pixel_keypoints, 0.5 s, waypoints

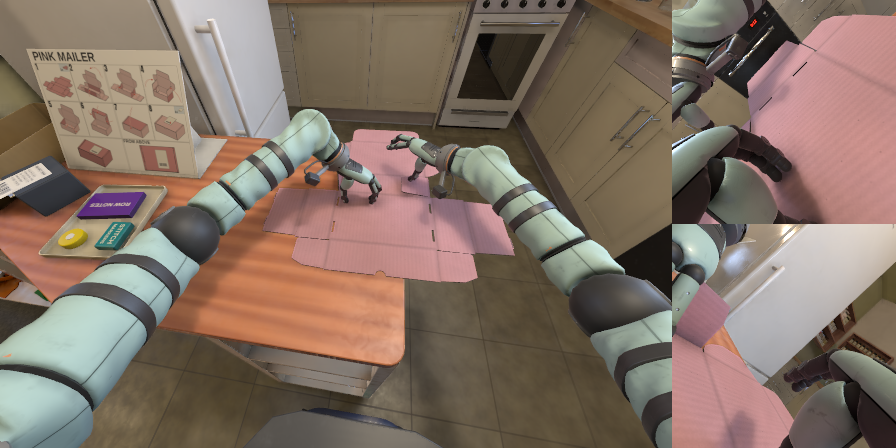R 167 -157 645, -33 17 93, -53 -84 -4, 81, tips 12 -7 103, 18 89 104, 4 89 105. L 56 -60 617, 4 62 79, -100 1 4, 48, tips 13 -9 104, 18 -70 105, 3 -70 105. Base. Head 9 38. Camera 1263, -4 -62 -78

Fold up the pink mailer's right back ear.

R620396378591456400568401399t501501501i500500500m501499500 L524406511509465508534465509t499497500i499503500m501497501 B500500500
